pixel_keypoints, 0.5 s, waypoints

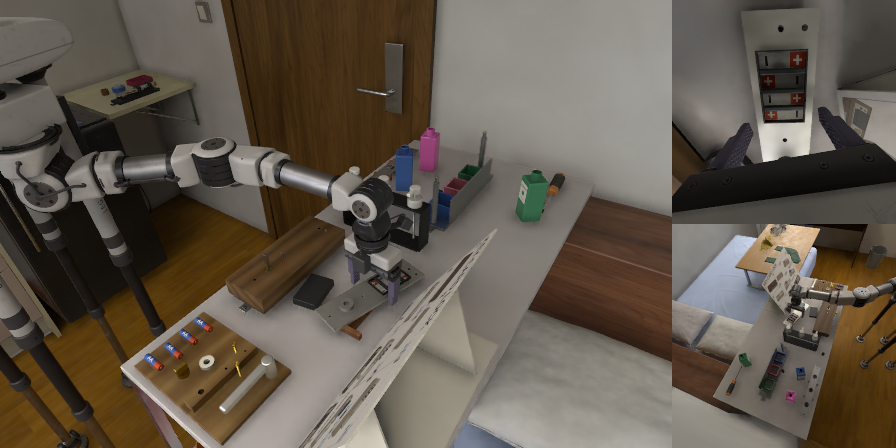R 80 135 930, 7 80 59, 73 36 -58, 92. Base. Camera 679, -7 -81 -59

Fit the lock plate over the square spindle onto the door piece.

R533530497518574503552617491 B500500500
